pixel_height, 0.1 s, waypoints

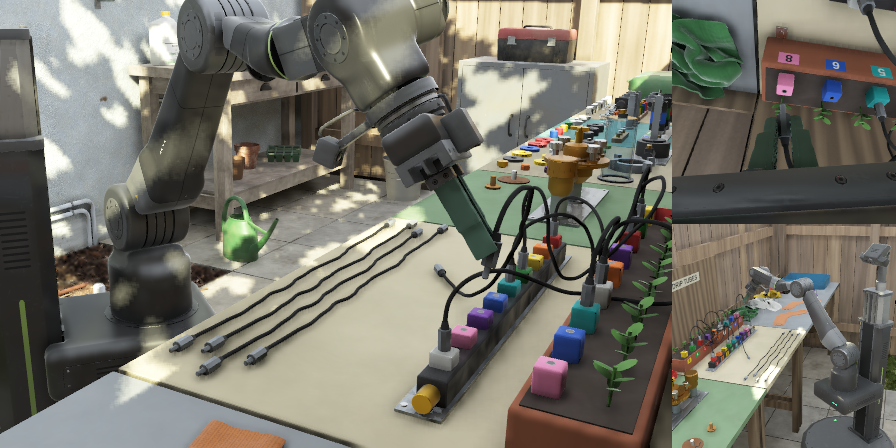R 134 204 642, 50 81 -30, 32 14 94, 12. Base. Camera 405, 0 28 96, 100 -1 0

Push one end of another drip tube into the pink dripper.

R528291161505516478488 B500500500
